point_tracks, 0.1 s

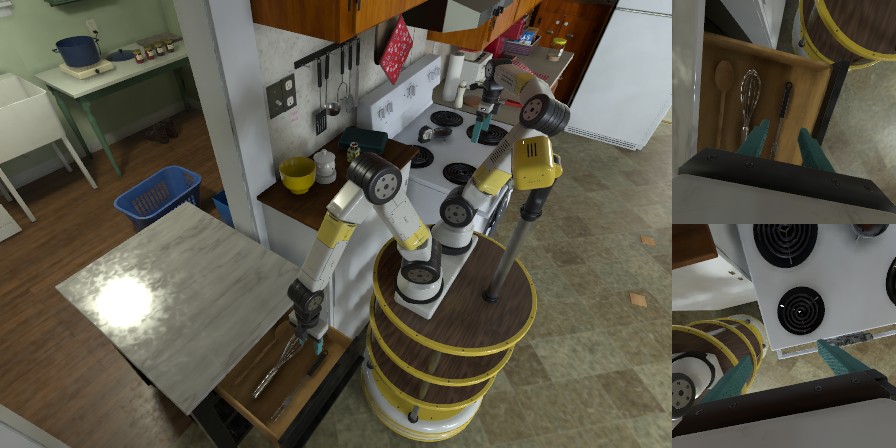R 593 -374 1542, 1 72 69, 59 -57 58, 110. L -78 374 1161, 0 72 69, 81 40 -42, 50. Camera 1992, -1 -72 -69
0: (486.9, 104.9, 1.459)
1: (473.1, 139.1, 1.505)
2: (484.5, 125.6, 1.580)
10: (307.7, 322.7, 1.078)
11: (318.7, 349.7, 1.146)
12: (301.0, 337.6, 1.175)

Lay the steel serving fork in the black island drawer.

0: (486.9, 104.8, 1.459)
1: (473.0, 139.0, 1.504)
2: (484.4, 125.7, 1.580)
10: (306.8, 315.4, 1.051)
11: (318.4, 343.5, 1.119)
12: (300.3, 331.4, 1.149)
